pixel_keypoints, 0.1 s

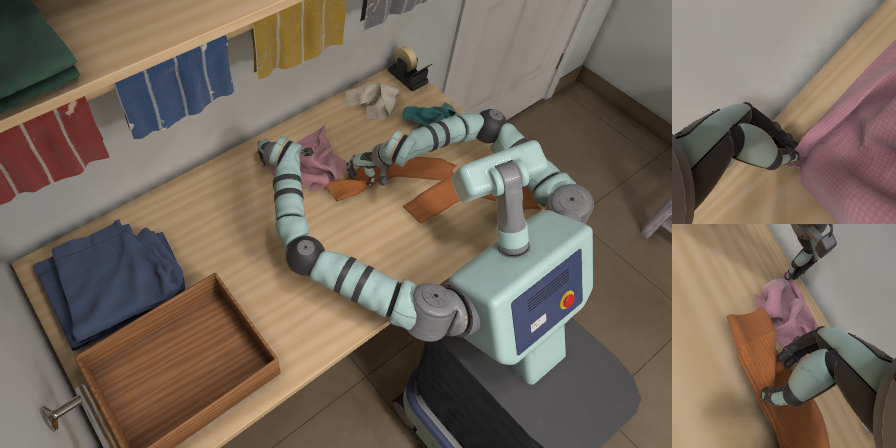R 69 -128 1572, -1 56 83, -84 -46 30, 38, tips 13 14 105, 18 65 106, 4 65 105. L -194 -179 1606, -12 43 89, 59 76 -29, 0, tips 12 -32 105, 19 -41 105, 4 -39 105. Base. Camera 2052, 2 -56 -83

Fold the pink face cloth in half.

R526390502530437503516426501t500500500m500500500 L432370500t505465480i495524485m500510494 B500500500
